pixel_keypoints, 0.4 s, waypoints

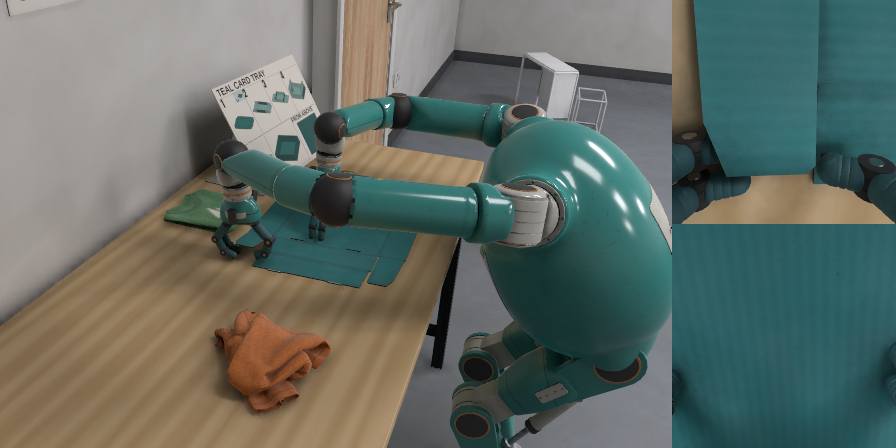R -21 -11 1526, -3 88 48, -31 45 -84, 126, tips 0 -76 145, 12 74 147, -12 74 146. L -195 73 1384, 7 89 45, 95 8 -30, 37, tips 0 27 129, 12 -27 130, -12 -27 131. Base. Camera 1548, 3 -87 -48

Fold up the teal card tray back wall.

R492431502500478503480519503t500505502i500500499m500501500 L405470509424545510403541508t500500500i500500500m500500500 B500500500
